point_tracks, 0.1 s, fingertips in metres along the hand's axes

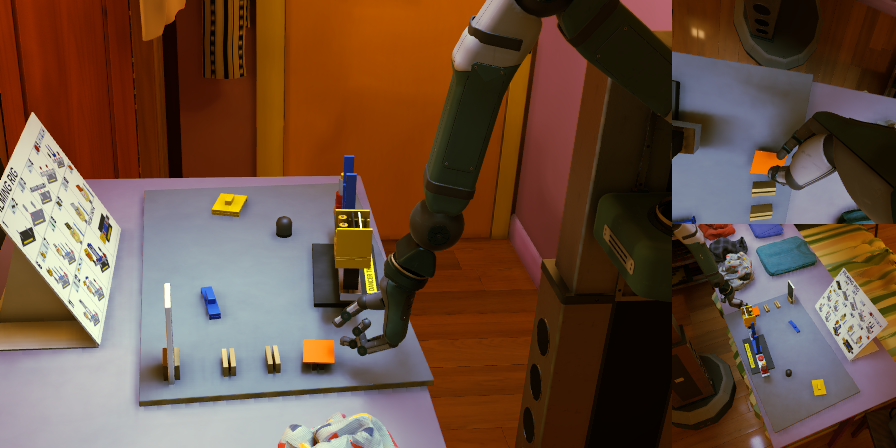R 13 160 1454, -83 28 49, 34 94 4, 5, tips 15 32 125, 16 61 126, 6 43 75. Base. Camera 885, 4 -89 -46
0: (413.2, 311.2, 1.395)
1: (341.1, 322.2, 1.454)
2: (346.8, 337.8, 1.455)
3 thumb: (0.015, 0.032, 0.125)
4 index: (0.016, 0.061, 0.126)
5 middle: (0.006, 0.043, 0.075)
base: (0.000, 0.000, 0.000)

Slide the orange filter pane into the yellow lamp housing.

0: (417.4, 311.1, 1.415)
1: (342.8, 327.4, 1.459)
2: (349.8, 341.6, 1.464)
4 index: (0.016, 0.062, 0.126)
